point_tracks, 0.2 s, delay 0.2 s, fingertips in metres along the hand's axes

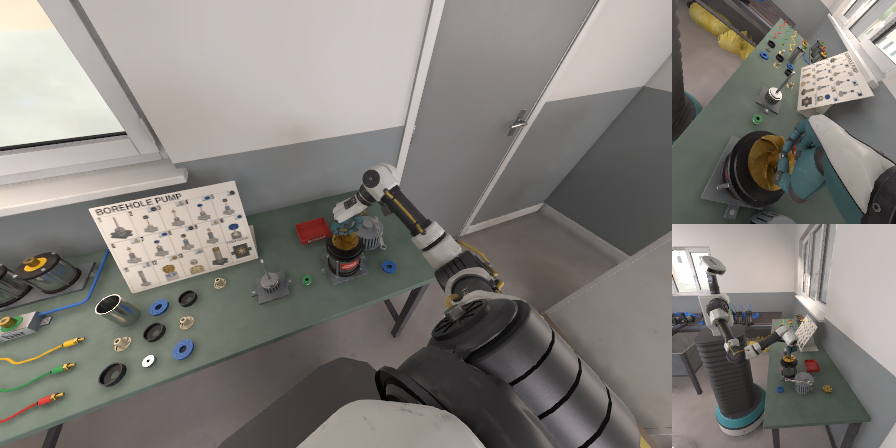R 31 32 732, 0 70 72, -98 13 -12, 1, tips 17 36 105, 18 59 109, 7 44 64, -10 41 57, -21 41 52. Base. Head -35 45. Camera 716, 0 -70 -71
0: (345.8, 205.3, 0.646)
1: (347.6, 232.5, 0.733)
2: (341.3, 233.4, 0.731)
3 thumb: (0.017, 0.036, 0.105)
4 index: (0.018, 0.059, 0.109)
5 middle: (0.007, 0.044, 0.064)
6 ring: (-0.010, 0.041, 0.057)
7 little: (-0.021, 0.041, 0.052)
base: (0.000, 0.000, 0.000)
head: (-0.611, 0.786)

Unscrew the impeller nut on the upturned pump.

0: (346.6, 205.8, 0.646)
1: (349.3, 234.3, 0.730)
2: (340.8, 233.0, 0.734)
3 thumb: (0.018, 0.031, 0.106)
4 index: (0.018, 0.065, 0.109)
5 middle: (0.007, 0.044, 0.065)
6 ring: (-0.009, 0.040, 0.057)
base: (0.000, 0.000, -0.001)
